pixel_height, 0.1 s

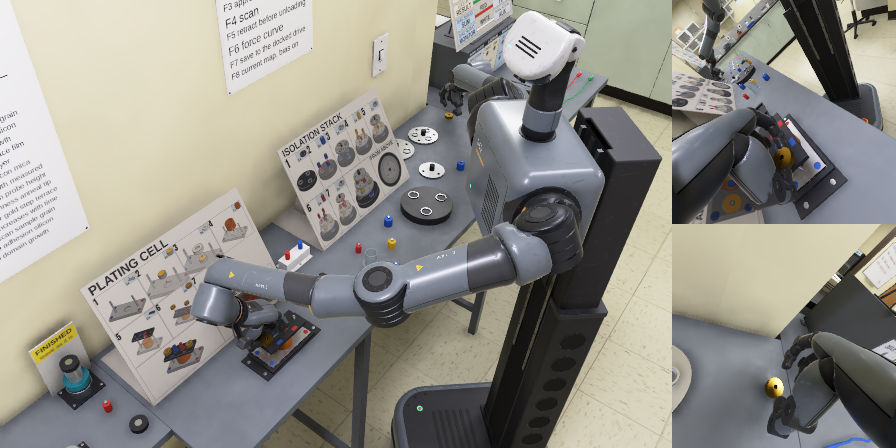R 403 1132 1868, 0 100 0, -33 0 94, 24, tips 17 19 108, 26 74 109, 6 44 75, -13 40 67. L -151 1110 854, 0 100 1, -72 0 -70, 11, tips 17 -27 108, 25 -64 109, 6 -45 63, -14 -43 56. Base. Camera 1167, 0 67 75, 100 0 0

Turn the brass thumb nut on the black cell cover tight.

R450109036500500500499t500500500i500500500m500500499r500500499 L265340058499500499489t502491496i499511495m500500500r500500500 B500500500
